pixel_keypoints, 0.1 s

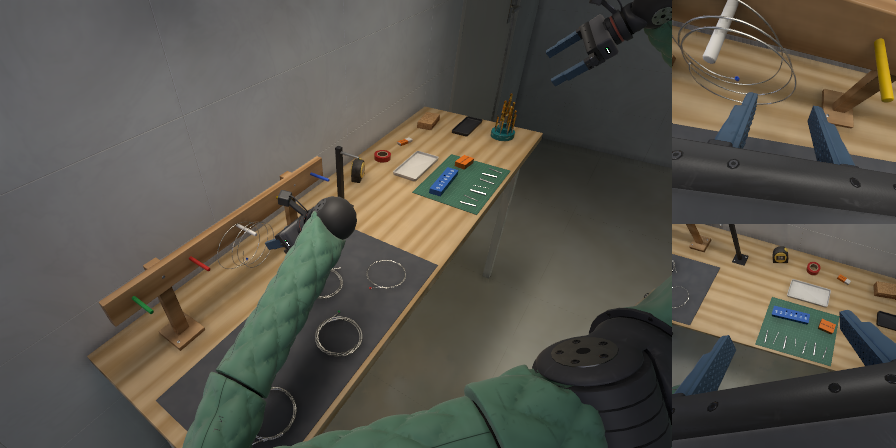R 529 -383 984, -65 34 68, 20 -79 58, 110. L -130 31 950, -61 19 77, 60 -52 61, 54. Base. Camera 763, -5 -78 -62

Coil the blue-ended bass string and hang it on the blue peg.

R771214500719286500713241500 L470513520449507514428531514 B500500500
